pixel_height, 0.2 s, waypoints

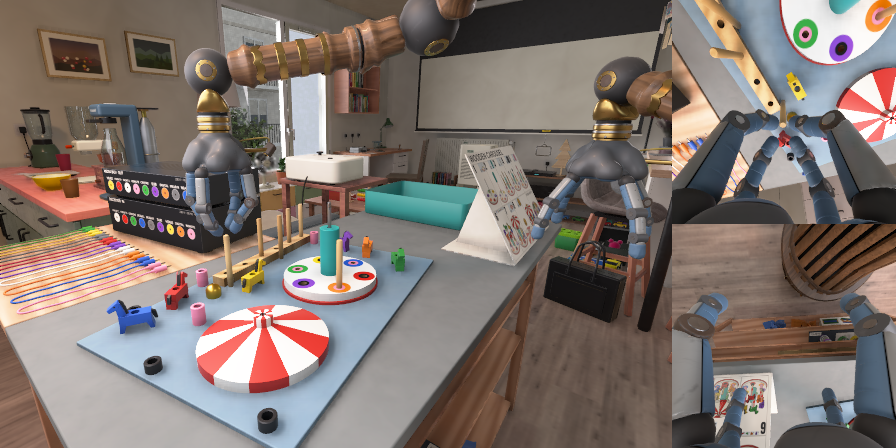R 517 215 682, 0 100 0, -100 0 -3, 195, tips 0 -110 179, 109 0 179, 0 109 179, -109 0 179. L -228 198 682, 0 100 -1, 98 0 -21, 28, tips 0 23 179, 24 0 178, 0 -24 179, -24 0 179. Base. Camera 346, 0 28 96, 100 0 0

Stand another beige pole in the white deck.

R590230130500500500500 L223223147501500500501t500500500i500500500m500500500r500500500 B500500500
